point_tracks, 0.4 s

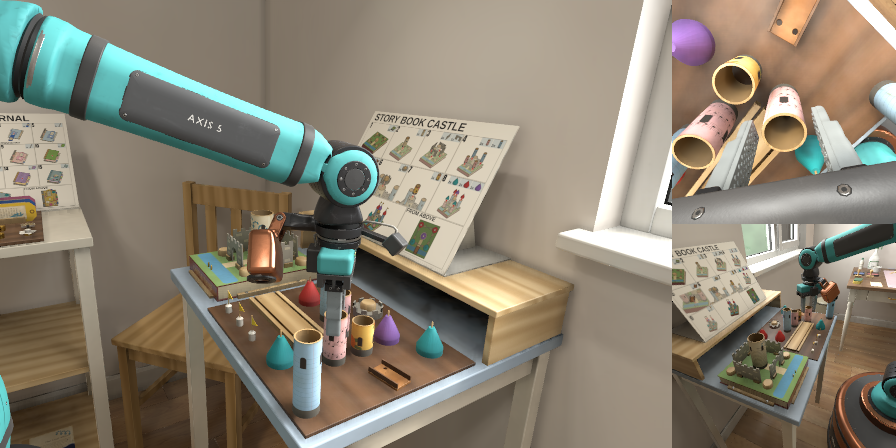R 0 143 685, -4 96 29, -11 28 -95, 50. Camera 415, 4 -96 -29
0: (337.8, 242.4, 0.650)
1: (337.1, 306.2, 0.718)
2: (332.0, 328.2, 0.651)

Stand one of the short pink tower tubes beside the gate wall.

0: (337.9, 242.5, 0.651)
1: (337.0, 307.0, 0.715)
2: (332.3, 327.1, 0.654)
